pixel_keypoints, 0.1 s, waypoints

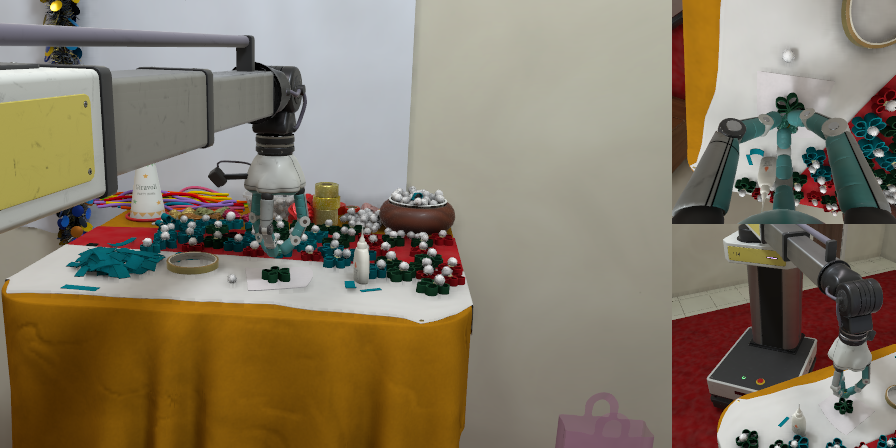R -97 35 1105, -2 97 25, 23 -24 94, 11, tips 0 -12 146, 12 6 146, -12 7 146. Camera 1142, 2 -97 -25

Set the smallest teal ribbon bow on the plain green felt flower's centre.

R438438504437550509441544499t500502499i497498498m503499499
